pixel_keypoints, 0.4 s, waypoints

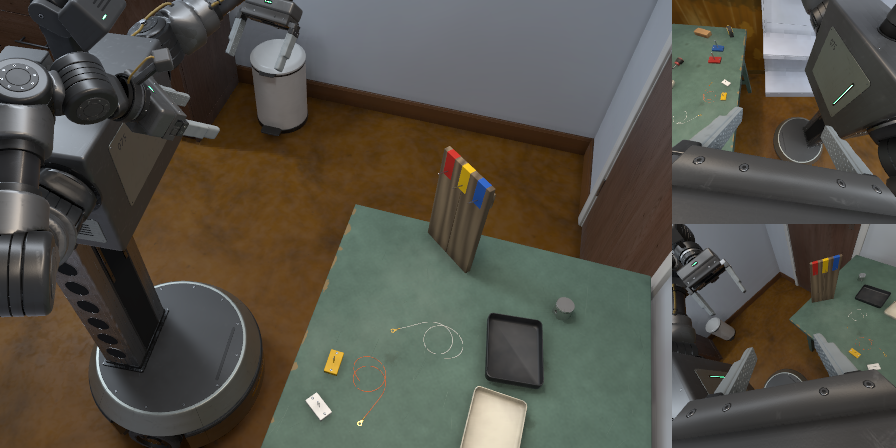R -230 -178 1003, 53 2 85, 63 66 -41, 80. L -163 -338 1240, -36 93 7, -86 -36 36, 110. Camera 2041, 1 -62 -78

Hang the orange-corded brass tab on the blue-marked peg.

R359465544400455531418485550 L440165499394237499445264499
